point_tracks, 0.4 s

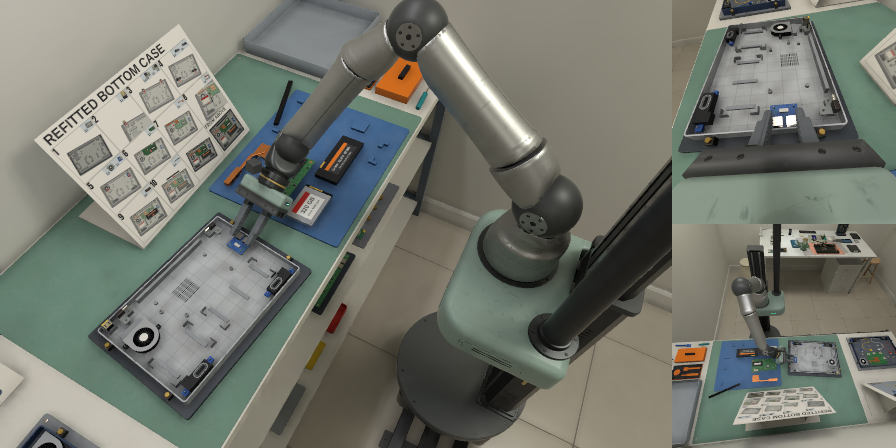R -201 24 1030, -49 87 5, -82 -48 32, 33. Base. Camera 891, 1 -58 -82
0: (268.7, 185.5, 1.023)
1: (251.3, 240.1, 1.021)
2: (232.9, 228.3, 1.038)
base: (0.000, 0.000, 0.000)

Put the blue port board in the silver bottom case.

0: (268.7, 185.5, 1.023)
1: (253.9, 241.8, 1.019)
2: (230.3, 226.6, 1.040)
